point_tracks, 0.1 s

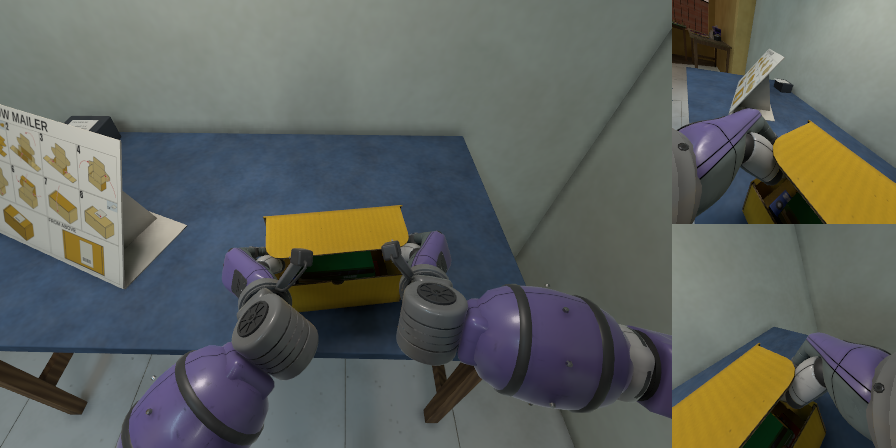R 104 33 572, -43 -9 90, 84 -41 36, 0, tips 16 36 124, 17 51 126, 6 45 63, -10 43 55. L -107 51 556, 26 -14 96, 94 27 -22, 0, tips 17 -36 124, 17 -51 125, 6 -46 63, -10 -43 55. Base. Head 0 48. Camera 590, 0 -67 -74
0: (444.8, 254.1, 0.464)
1: (390.2, 244.7, 0.568)
2: (399.1, 239.8, 0.575)
3: (0.016, 0.036, 0.124)
4: (0.017, 0.051, 0.126)
5: (0.006, 0.045, 0.063)
6: (-0.010, 0.043, 0.055)
10: (231.6, 273.1, 0.441)
11: (276.9, 254.7, 0.553)
12: (266.3, 251.4, 0.558)
13: (0.017, -0.036, 0.124)
14: (0.017, -0.051, 0.125)
15: (0.006, -0.046, 0.063)
16: (-0.010, -0.043, 0.055)
base: (0.000, 0.000, 0.000)
head: (0.001, 0.836)

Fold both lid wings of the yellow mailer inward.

0: (443.6, 264.5, 0.475)
1: (389.1, 254.7, 0.579)
2: (397.6, 249.6, 0.586)
3: (0.015, 0.067, 0.110)
4: (0.024, 0.018, 0.106)
10: (234.8, 283.4, 0.454)
11: (280.1, 264.6, 0.565)
12: (269.8, 261.1, 0.570)
13: (0.014, -0.064, 0.111)
14: (0.024, -0.020, 0.106)
15: (0.006, -0.045, 0.063)
16: (-0.010, -0.042, 0.056)
